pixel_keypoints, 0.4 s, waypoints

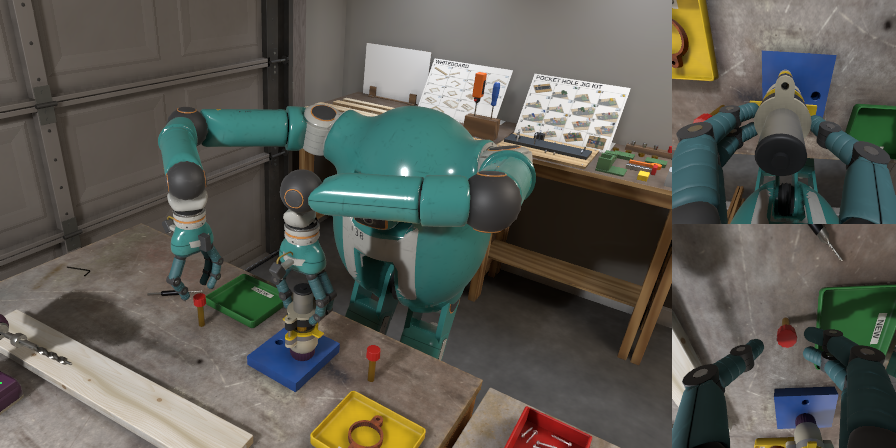R -286 128 1090, -4 89 46, 57 -36 74, 42, tips 0 -30 146, 12 29 147, -12 28 146. L -62 155 985, -2 89 45, -82 -27 50, 50, tips 0 34 145, 12 -33 146, -12 -33 146. Base. Camera 721, 4 -89 -45

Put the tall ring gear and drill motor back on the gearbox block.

R356515500348603498373581502t500500500i500500500m500500500 L465540501454617497478632504t500478494i500518496m500518496 B500500500
